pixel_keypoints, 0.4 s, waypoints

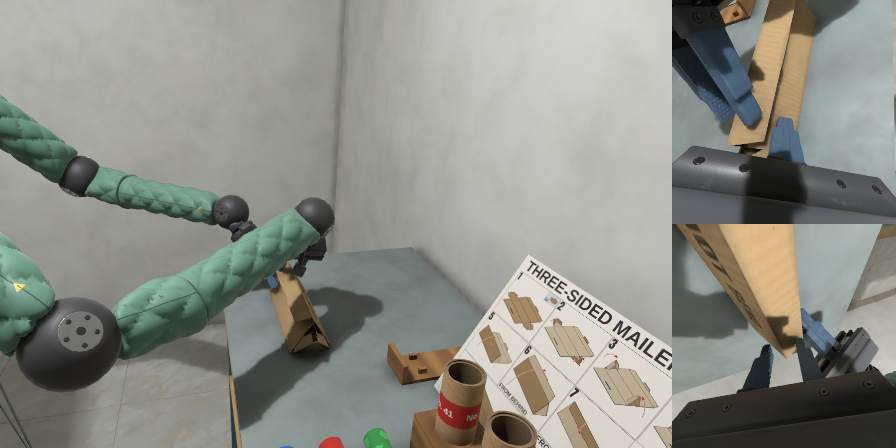R -111 102 1133, -31 55 78, -94 -7 -33, 32. L -153 145 1145, 53 84 -14, -85 52 -6, 0. Base. Camera 602, 5 -93 -37

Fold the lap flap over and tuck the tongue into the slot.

R466531506463569503445568506 L413526500434591500441585500 B500500500
